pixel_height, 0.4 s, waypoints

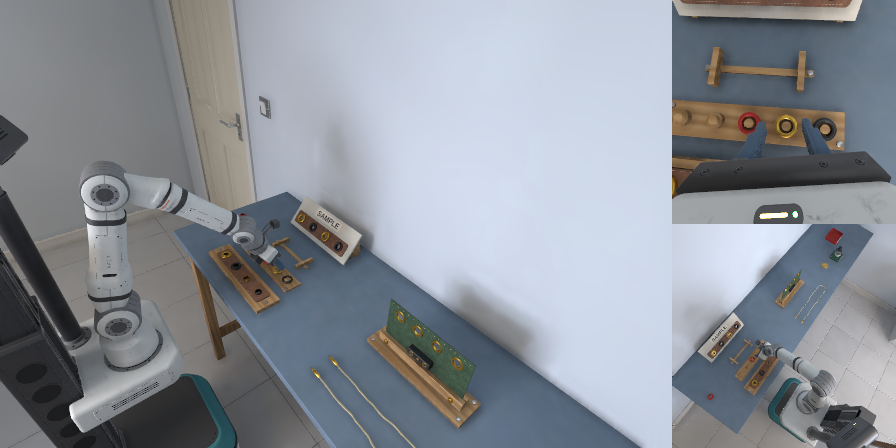R -191 834 975, 32 88 36, 74 0 -67, 50. Base. Camera 883, 1 56 83, 100 -2 0

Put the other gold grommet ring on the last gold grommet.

R277266029500499499500 B500500500
